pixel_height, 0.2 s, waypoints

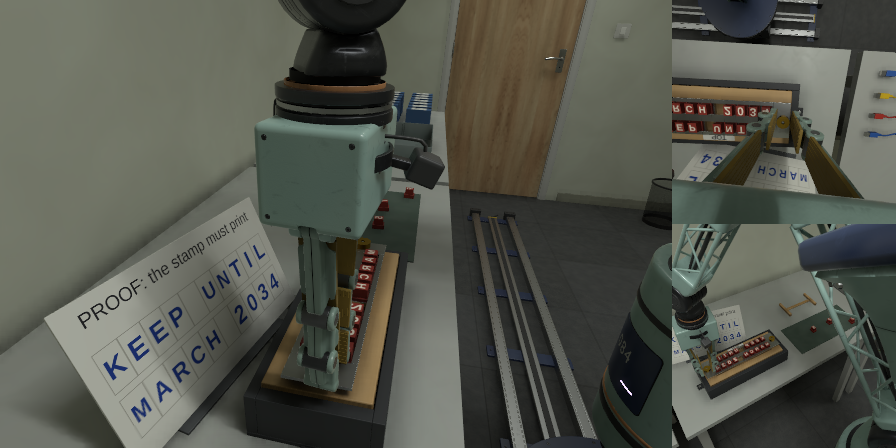R 0 304 328, 0 100 -1, -30 -1 -95, 28. Base. Camera 413, 1 43 90, 100 -3 0

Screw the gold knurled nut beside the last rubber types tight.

R327353108500500500491 B500500500
